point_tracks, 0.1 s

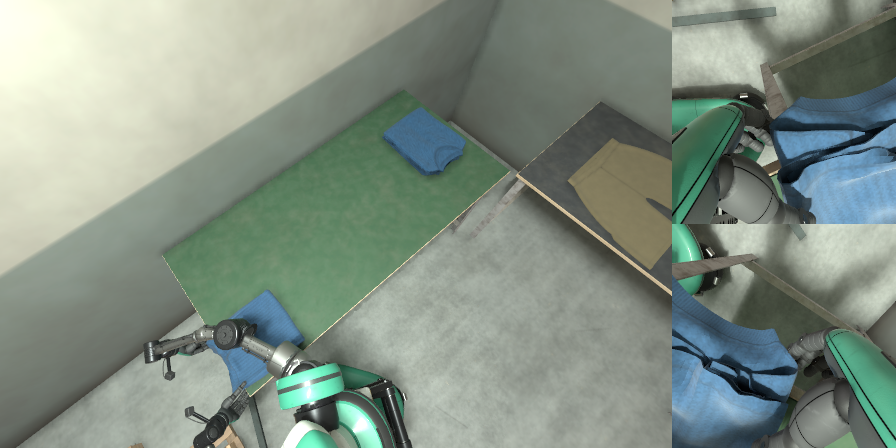R -512 470 1296, 79 -28 54, -28 62 73, 80, tips 15 -2 125, 21 94 125, 4 93 125, -12 94 122, -28 94 107. L -359 630 1225, 49 -56 66, 28 -62 -73, 79, tips 15 0 125, 21 -94 126, 4 -95 125, -12 -95 122, -28 -98 105. Base. Camera 1366, -4 -42 -91
0: (177.7, 353.4, 1.231)
1: (208.8, 334.1, 1.259)
2: (209.1, 342.8, 1.332)
3: (0.015, -0.002, 0.125)
4: (0.021, 0.094, 0.125)
5: (0.004, 0.093, 0.125)
6: (-0.012, 0.094, 0.122)
7: (-0.028, 0.094, 0.107)
10: (218.6, 417.1, 1.145)
11: (242.4, 383.8, 1.188)
12: (240.8, 390.0, 1.261)
13: (0.015, 0.000, 0.125)
14: (0.021, -0.094, 0.126)
15: (0.004, -0.095, 0.125)
16: (-0.012, -0.095, 0.122)
17: (-0.028, -0.098, 0.105)
base: (0.000, 0.000, 0.000)

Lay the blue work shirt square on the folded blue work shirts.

0: (177.2, 353.5, 1.225)
1: (208.8, 334.8, 1.258)
2: (208.6, 342.9, 1.324)
3: (0.015, 0.004, 0.125)
4: (0.021, 0.089, 0.125)
5: (0.004, 0.088, 0.125)
6: (-0.012, 0.090, 0.122)
7: (-0.028, 0.090, 0.109)
10: (217.7, 417.0, 1.140)
11: (241.9, 383.6, 1.187)
12: (239.9, 389.9, 1.255)
13: (0.015, -0.001, 0.124)
14: (0.021, -0.090, 0.126)
15: (0.004, -0.090, 0.125)
16: (-0.012, -0.091, 0.122)
17: (-0.028, -0.093, 0.108)
base: (0.000, 0.000, 0.001)
